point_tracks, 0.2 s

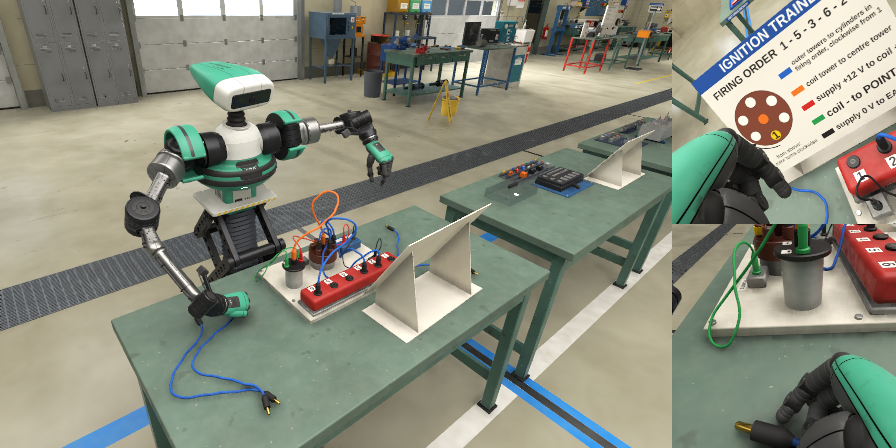R -329 263 1373, -29 38 88, 91 -17 37, 13, tips 17 28 124, 16 67 125, 6 43 70, -10 41 63, -21 40 57. L 147 -155 1519, -4 88 47, -73 -35 58, 16, tips 15 -25 124, 15 -68 125, 7 -44 74, -10 -41 66, -21 -39 60. Base. Camera 917, 4 -88 -48
0: (236.4, 295.6, 1.267)
1: (228.3, 305.4, 1.367)
2: (238.4, 303.0, 1.379)
3: (0.017, 0.028, 0.124)
4: (0.016, 0.067, 0.125)
5: (0.006, 0.043, 0.070)
6: (-0.010, 0.041, 0.063)
7: (-0.021, 0.040, 0.057)
10: (379.2, 147.4, 1.462)
11: (372.1, 178.3, 1.530)
12: (380.1, 181.2, 1.509)
13: (0.015, -0.025, 0.124)
14: (0.015, -0.068, 0.125)
15: (0.007, -0.044, 0.074)
16: (-0.010, -0.041, 0.066)
17: (-0.021, -0.039, 0.060)
base: (0.000, 0.000, 0.000)

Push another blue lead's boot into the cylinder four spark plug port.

0: (236.5, 296.0, 1.268)
1: (227.5, 305.9, 1.366)
2: (239.2, 303.1, 1.380)
3: (0.015, 0.023, 0.124)
4: (0.015, 0.069, 0.126)
5: (0.006, 0.044, 0.072)
6: (-0.010, 0.041, 0.064)
7: (-0.021, 0.040, 0.059)
10: (379.2, 147.5, 1.462)
11: (372.2, 178.4, 1.529)
12: (380.1, 181.3, 1.508)
17: (-0.021, -0.039, 0.059)
